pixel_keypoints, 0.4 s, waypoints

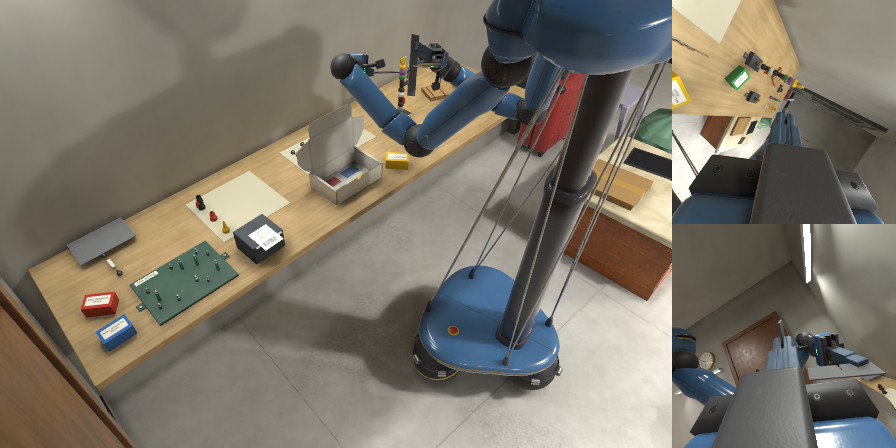R 265 -579 1605, -67 -12 -73, -71 -19 68, 2. L 111 -514 1663, 41 -20 89, 4 -97 -23, 2. Base. Camera 2049, -4 -71 -70

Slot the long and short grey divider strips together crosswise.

R598256502580235504578236500 L519268502532270503531275501 B500501502
